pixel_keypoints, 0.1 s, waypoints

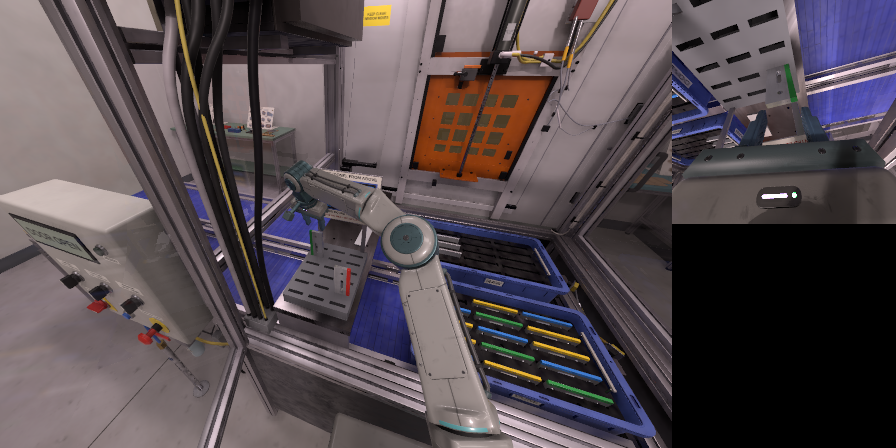R -74 1 799, 12 59 80, -87 -32 36, 49. Base. Head 16 35. Camera 1615, 0 -81 -58

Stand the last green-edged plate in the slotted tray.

R474459513482506493474491505 B500500500 E496500
